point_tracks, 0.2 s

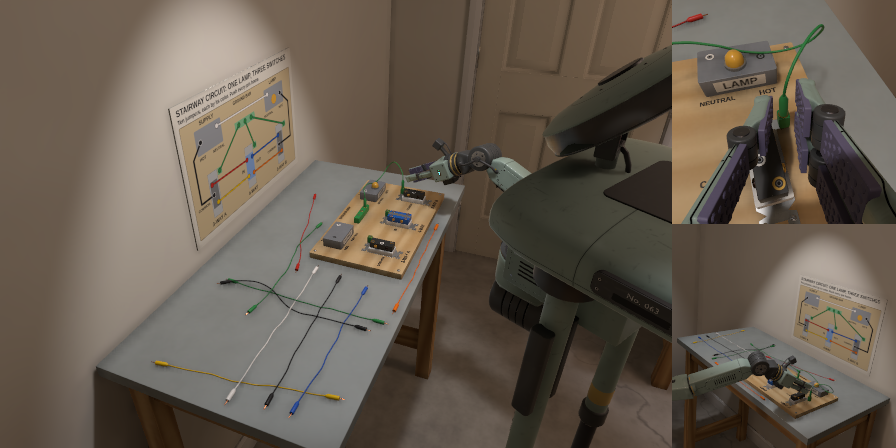R 235 -144 1581, -67 14 73, 62 -43 65, 17. Base. Camera 823, -2 -84 -54
0: (445.5, 166.4, 1.493)
1: (409.6, 177.5, 1.569)
2: (416.0, 173.0, 1.593)
base: (0.000, 0.000, 0.000)

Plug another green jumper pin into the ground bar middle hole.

0: (445.5, 154.2, 1.475)
1: (411.5, 170.8, 1.553)
2: (417.9, 166.3, 1.577)
